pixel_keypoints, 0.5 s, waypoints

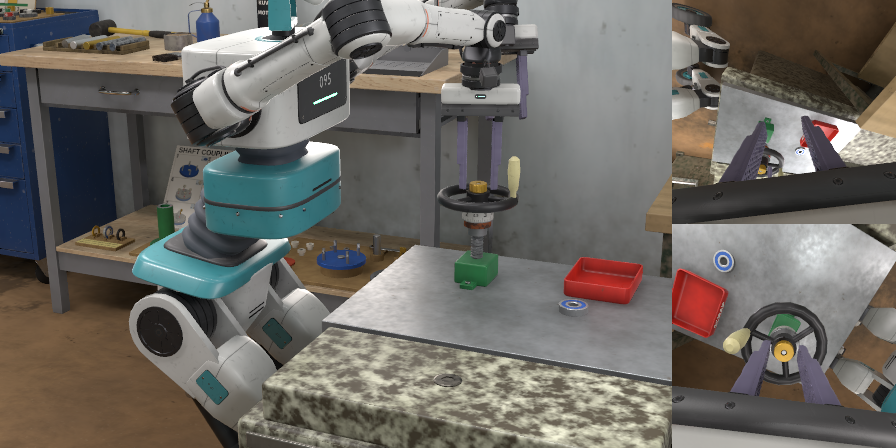R 245 -74 1757, 2 95 30, -99 -3 14, 41. L 326 -212 1955, 4 100 -7, 100 -4 4, 53. Base. Camera 648, -2 -95 -30

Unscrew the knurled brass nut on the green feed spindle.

R642333500646436502635436499 L665241500 B500500500
